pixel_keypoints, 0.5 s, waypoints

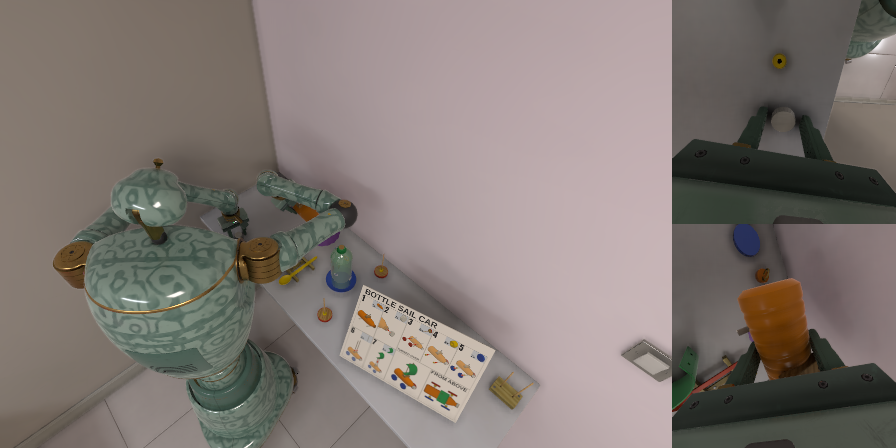R -137 -77 1439, 45 30 84, 67 -73 -10, 64. L -412 45 1554, 0 65 76, -84 41 -35, 46. Base. Camera 1230, 0 -65 -76

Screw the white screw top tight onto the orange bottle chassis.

R446452500458479500470459501 L396486500397517503407511498 B500500500
